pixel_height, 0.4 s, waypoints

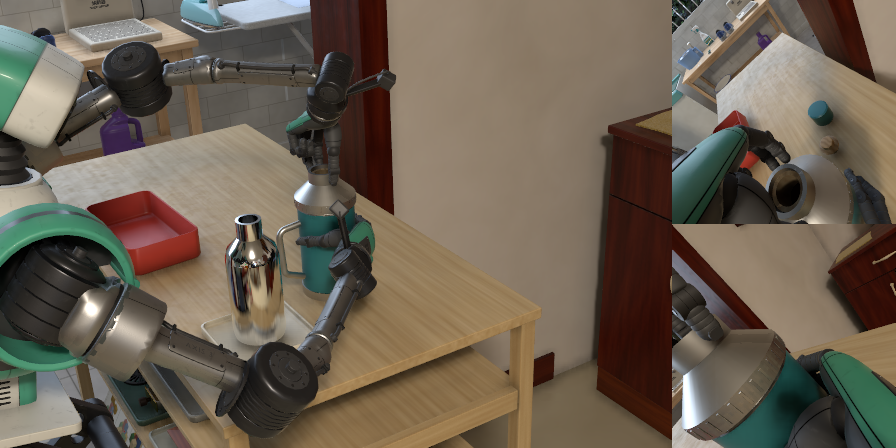R -57 719 1502, -62 21 76, 77 -1 64, 96, tips 16 -10 123, 22 106 124, 5 101 127, -11 101 123, -28 99 105. L -57 601 1503, 0 100 0, 43 0 -90, 61, tips 15 -9 124, 24 -85 125, 6 -84 125, -10 -41 61, -22 -40 55. Base. Camera 834, -3 42 90, 100 6 0

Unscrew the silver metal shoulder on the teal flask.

R327232112499500500488t497529502i499474505m500487500r500493501l500501500 L322170231499577500500t500500500i500499500m500500500r500502504l501500503 B500500500
